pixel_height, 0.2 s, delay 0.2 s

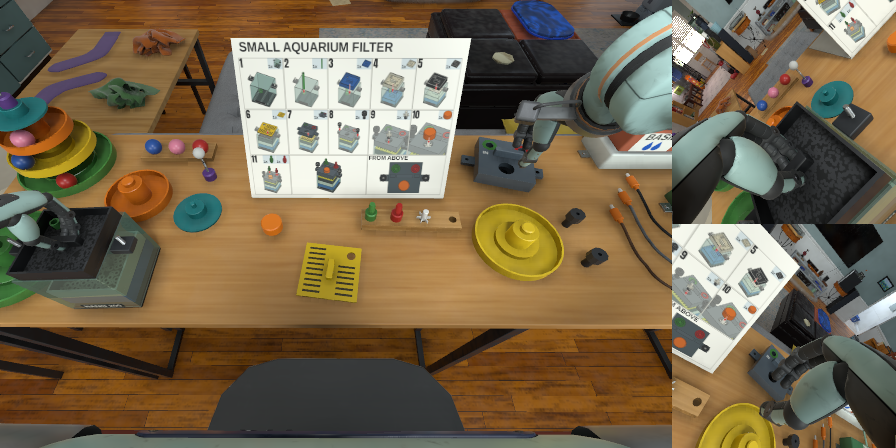R 267 312 324, 0 100 1, 26 -1 97, 24, tips 12 21 104, 20 57 105, 5 58 105. L -406 399 232, 2 100 -5, -5 -5 -100, 7, tips 13 -27 105, 20 -48 105, 7 -46 104. Base. Head 0 54. Camera 543, 0 84 54, 100 0 0

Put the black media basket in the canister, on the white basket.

R523150231500500500501t500500500i500500500m500500500 L069239134500500500493t499483494i499504498m498509495 B500500500 E499500
